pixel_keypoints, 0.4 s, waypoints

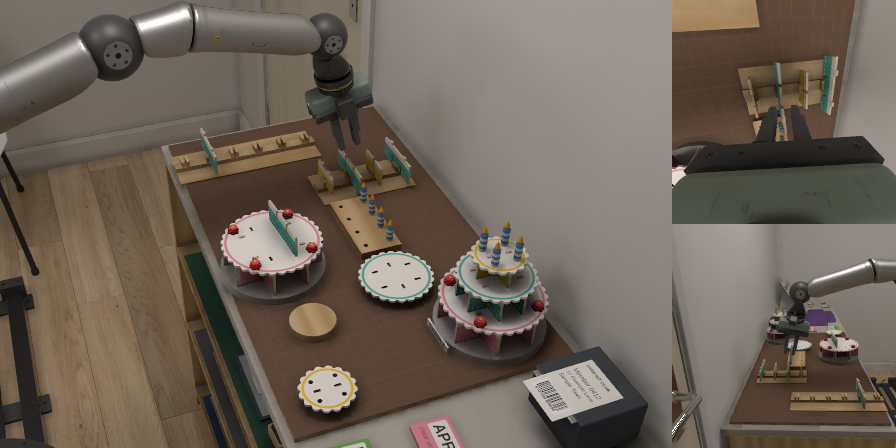R 23 -156 1634, 18 73 66, 91 -38 16, 20. Base. Camera 1004, 1 -79 -62

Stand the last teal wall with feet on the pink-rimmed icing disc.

R500334527503414526522403526 B500500500
